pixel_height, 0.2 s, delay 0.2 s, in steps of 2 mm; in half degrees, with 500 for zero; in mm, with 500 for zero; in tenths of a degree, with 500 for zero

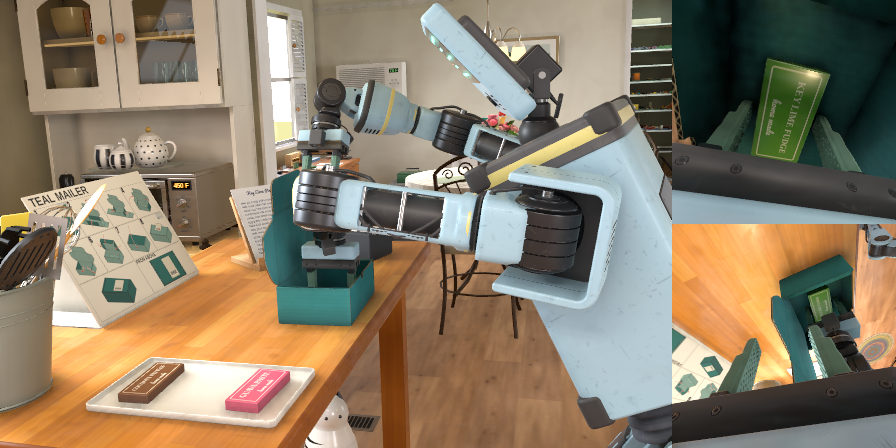R -51 217 1620, -16 91 -37, 91 0 -41, 56. L -28 439 1434, 0 100 0, -97 0 25, 69. Base. Camera 1365, -1 19 98, 100 5 0

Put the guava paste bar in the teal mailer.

R317182574 L332294469500500500501 B500500500
